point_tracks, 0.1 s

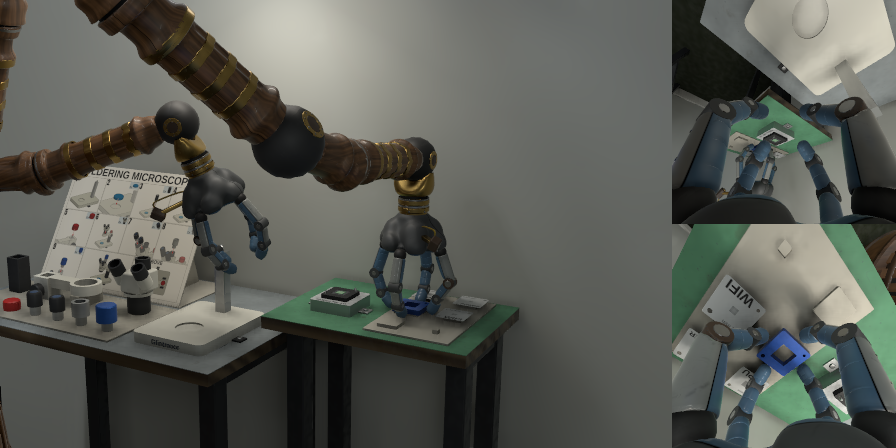R 146 152 1753, -1 97 22, -88 -11 46, 66, tips 0 -43 179, 43 0 179, 0 43 179, -43 0 179. L -182 59 1747, 40 88 27, -81 19 56, 67, tips 0 44 178, 43 0 179, 0 -43 178, -43 0 179. Base. Camera 1367, 1 -97 -23
0: (411.7, 241.5, 1.726)
1: (430.8, 304.7, 1.733)
2: (390.1, 298.0, 1.773)
3: (0.000, -0.043, 0.179)
4: (0.043, 0.000, 0.179)
5: (0.000, 0.043, 0.179)
6: (-0.043, 0.000, 0.179)
10: (214.1, 199.0, 1.714)
11: (224.4, 257.5, 1.771)
12: (258.1, 249.7, 1.723)
13: (0.000, 0.044, 0.178)
14: (0.043, 0.000, 0.179)
15: (0.000, -0.043, 0.178)
16: (-0.043, 0.000, 0.179)
base: (0.000, 0.000, 0.000)

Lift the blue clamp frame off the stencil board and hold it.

0: (411.7, 241.4, 1.726)
1: (428.2, 304.2, 1.736)
2: (392.7, 298.3, 1.771)
3: (0.000, -0.035, 0.179)
4: (0.034, 0.000, 0.179)
5: (0.000, 0.035, 0.179)
6: (-0.035, 0.000, 0.179)
14: (0.043, 0.000, 0.178)
16: (-0.044, 0.000, 0.179)
